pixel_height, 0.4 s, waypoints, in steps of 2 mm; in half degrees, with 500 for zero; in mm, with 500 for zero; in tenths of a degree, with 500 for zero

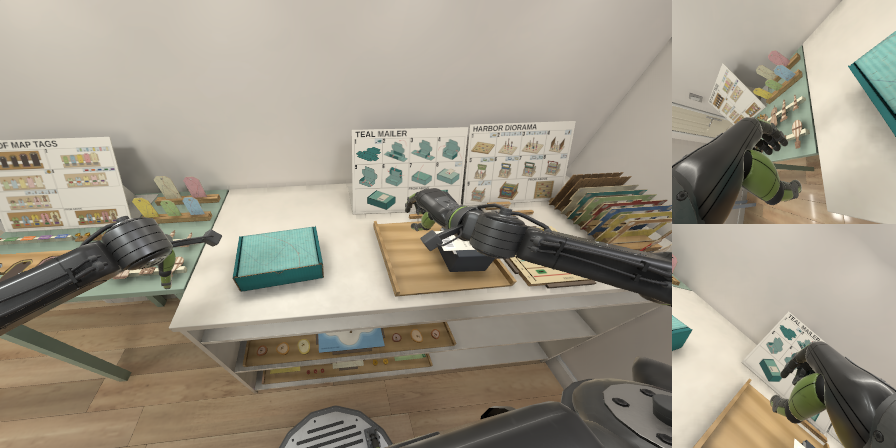R 195 383 431, -15 87 47, -25 -50 83, 17, tips 15 25 124, 15 69 125, 7 44 74, -10 40 66, -21 39 60. L -396 441 304, -29 95 -11, 50 5 -86, 55, tips 15 -12 124, 21 -82 125, 4 -82 125, -13 -82 122, -28 -84 110. Base. Camera 1405, 0 69 73, 100 0 0

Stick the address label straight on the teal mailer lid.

R411216511500500500501t500500500i499499500m500500499r500500500l499500500 L166271482500500500501t500500500i500500500m500500499r500500500l500500500 B500506419
